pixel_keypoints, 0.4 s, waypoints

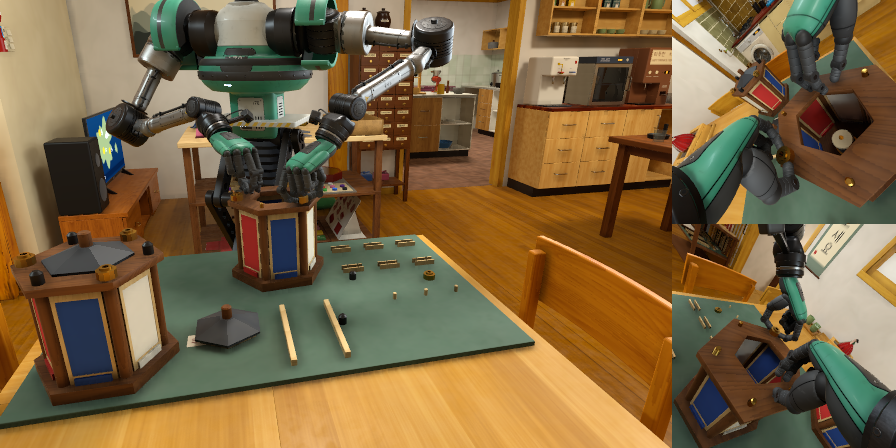R -193 -82 983, 18 97 15, 66 -1 -75, 15, tips 15 32 124, 24 62 125, 6 62 125, -10 40 66, -21 39 60. L -69 -42 923, 1 95 31, 83 -18 53, 11, tips 20 -29 107, 18 -64 107, 7 -45 63, -11 -43 56, -22 -42 51. Base. Camera 468, 0 -94 -34

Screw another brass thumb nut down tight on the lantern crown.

R402370502409451505419449500t499497501i500500500m500500500r500500500l499500500 L465386499472472490462471508t497488494i502513494m500500501r500500500l500500500 B500500500
